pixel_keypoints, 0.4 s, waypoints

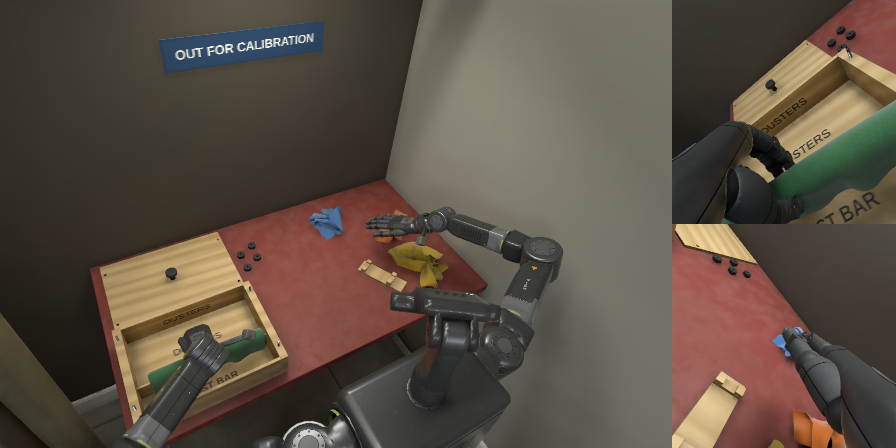R 188 68 1471, -20 65 73, -83 -51 22, 30, tips 56 103 75, 27 144 97, 4 154 102, -17 145 97, -40 123 85. L -330 332 1107, -11 68 72, 49 67 -56, 22, tips 16 -26 125, 25 -63 126, 7 -63 126, -10 -43 56, -22 -42 51. Base. Camera 2026, 9 -71 -69

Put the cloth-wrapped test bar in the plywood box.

R565494500561535499547521501t500500499i500499500m500500500r500500500l500500500 L365673522372713525369700517t502466487i497515495m499517492r500500500l500500500 B500500500
